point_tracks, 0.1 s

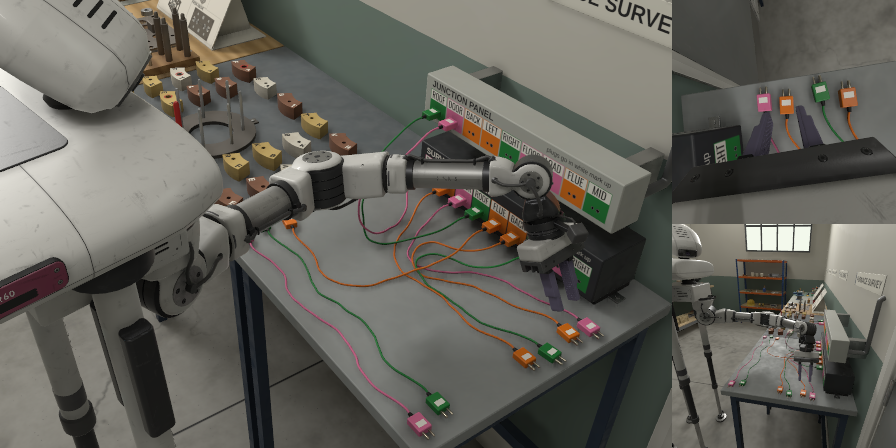R 395 129 1275, 31 93 22, -78 38 -49, 34. Base. Camera 941, 0 -80 -60
0: (546.3, 233.5, 1.250)
1: (573.2, 291.1, 1.289)
2: (553.5, 304.3, 1.262)
base: (0.000, 0.000, 0.000)

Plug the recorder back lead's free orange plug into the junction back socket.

0: (550.5, 244.0, 1.256)
1: (576.6, 303.3, 1.290)
2: (554.2, 315.0, 1.267)
